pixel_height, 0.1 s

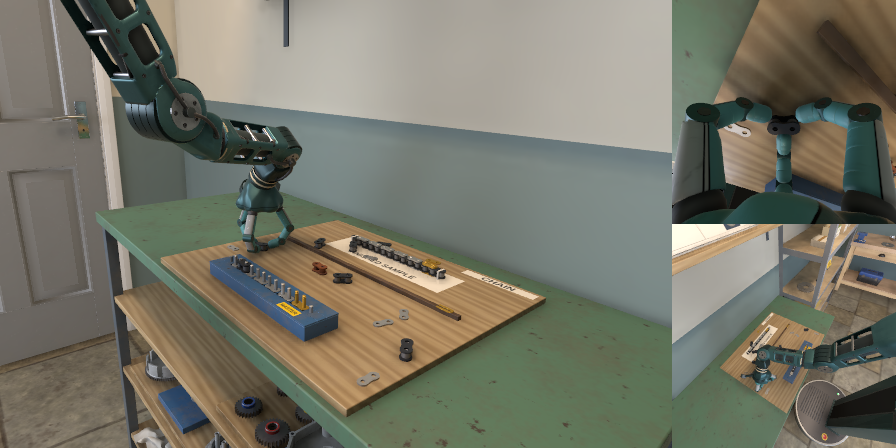R -154 356 946, 0 100 0, 73 0 -69, 32, tips 0 -24 136, 21 12 137, -21 12 137. Base. Camera 368, 1 30 96, 100 -3 0

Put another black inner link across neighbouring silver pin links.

R260248012500500500494t500505500i496497500m505497500 B500500500
